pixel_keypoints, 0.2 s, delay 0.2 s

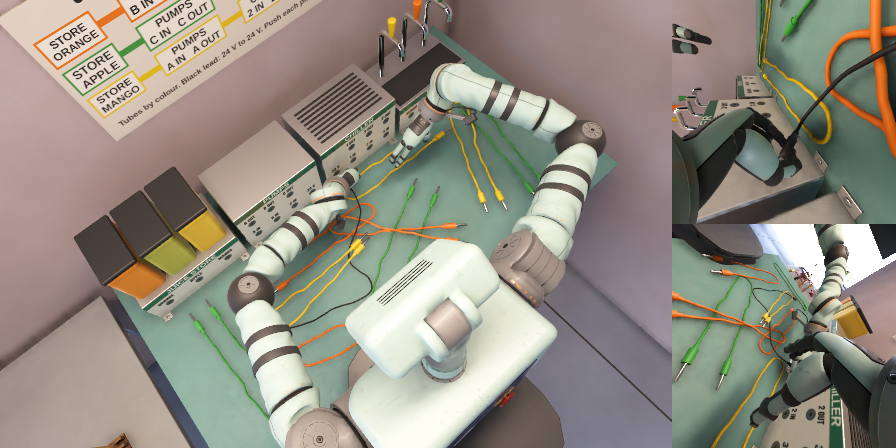R 185 -179 1097, 2 31 95, -77 62 -18, 81, tips 13 -10 103, 18 89 104, 3 90 105. L 14 -124 1208, -30 -14 94, -78 61 -15, 1, tips 19 -29 90, 15 -48 93, 5 -38 53. Base. Camera 1104, -10 -39 -92

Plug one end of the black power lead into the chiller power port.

R581353500588373500559408500t500500500i500500500m500500500 L520434500503433500506428499t498497498i501506497m500500501 B500500500
